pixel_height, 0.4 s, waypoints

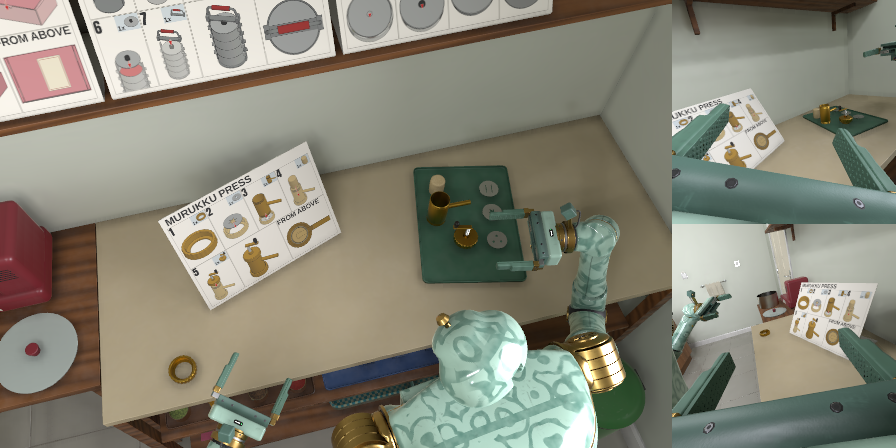R 314 1133 609, -100 7 0, 0 -2 100, 110. L -192 1178 340, 40 -11 91, 86 38 -34, 110. Base. Camera 1467, -3 86 50, 100 3 0

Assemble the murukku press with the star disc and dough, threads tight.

R498239334 L222345364544477472500 B500500500
